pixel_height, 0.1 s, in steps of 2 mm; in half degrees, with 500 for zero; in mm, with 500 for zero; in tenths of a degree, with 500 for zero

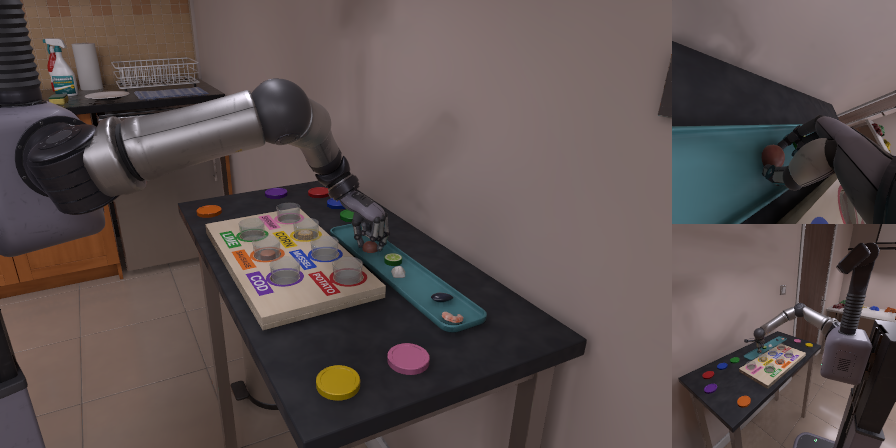R 63 459 961, 0 100 0, 89 0 -45, 16, tips 13 19 104, 13 59 105, 5 37 57, -8 35 51. Base. Camera 1336, -1 40 92, 100 2 0

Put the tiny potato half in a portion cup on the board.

R370238444500500500485t500503499i500496499m500500500r500500500 B500500500
